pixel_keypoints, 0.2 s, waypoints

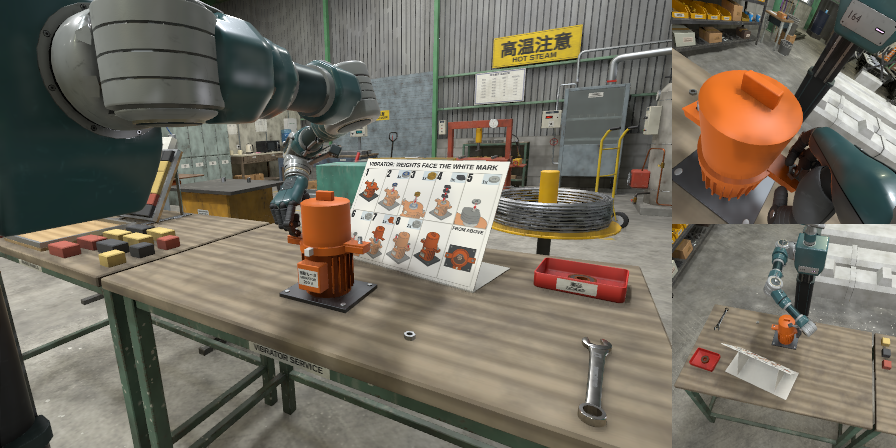R -74 25 853, 23 96 14, -42 23 -88, 15, tips 17 26 106, 17 69 108, 6 44 74, -10 41 66, -21 39 60. Base. Camera 1190, -4 -97 -23

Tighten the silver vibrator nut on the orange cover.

R443440476459517473453522479t501500500i500499500m500500499r500500500l501500499 B500500502
